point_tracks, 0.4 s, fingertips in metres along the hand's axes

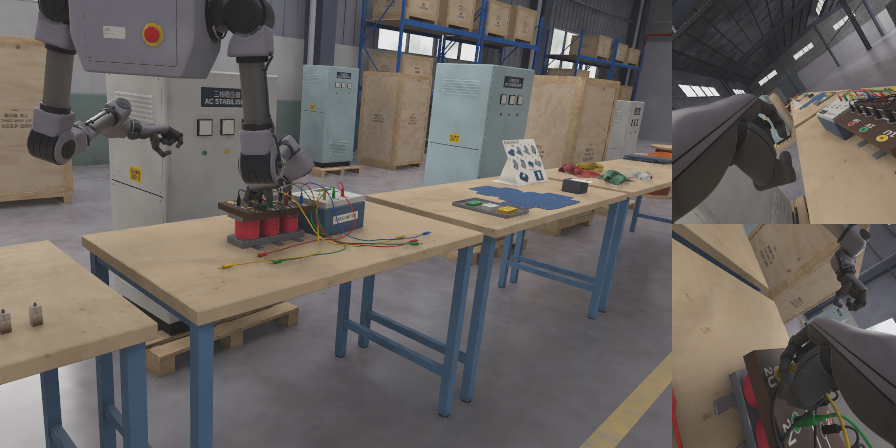R -262 -52 1735, -26 79 55, -95 -30 -1, 0, tips 12 38 107, 21 45 106, 5 47 62, -12 44 56, -28 41 51. L -550 -248 1830, 43 70 57, -63 68 -37, 10, tips 15 -29 108, 22 -64 109, 5 -44 75, -11 -40 66, -27 -37 59. Base. Camera 552, 7 -96 -26
0: (260.6, 175.8, 1.669)
1: (256.9, 208.0, 1.735)
2: (251.0, 206.1, 1.735)
3 thumb: (0.012, 0.038, 0.107)
4 index: (0.021, 0.045, 0.106)
5 middle: (0.005, 0.047, 0.062)
6 ring: (-0.012, 0.044, 0.056)
7 little: (-0.028, 0.041, 0.051)
10: (151.9, 121.8, 1.762)
11: (170.6, 153.1, 1.825)
12: (177.1, 147.6, 1.836)
13 thumb: (0.015, -0.029, 0.108)
14 index: (0.022, -0.064, 0.109)
15 middle: (0.005, -0.044, 0.075)
16 ring: (-0.011, -0.040, 0.066)
17 little: (-0.027, -0.037, 0.059)
base: (0.000, 0.000, 0.000)

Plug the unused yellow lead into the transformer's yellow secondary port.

0: (260.4, 176.1, 1.669)
1: (256.6, 208.3, 1.735)
2: (250.6, 206.4, 1.735)
3 thumb: (0.016, 0.039, 0.107)
4 index: (0.022, 0.053, 0.108)
5 middle: (0.005, 0.045, 0.068)
6 ring: (-0.012, 0.043, 0.061)
7 little: (-0.028, 0.040, 0.055)
10: (150.8, 118.8, 1.759)
11: (168.9, 151.0, 1.817)
12: (175.4, 145.6, 1.830)
14 index: (0.023, -0.064, 0.109)
16 ring: (-0.011, -0.040, 0.067)
17 little: (-0.028, -0.037, 0.059)
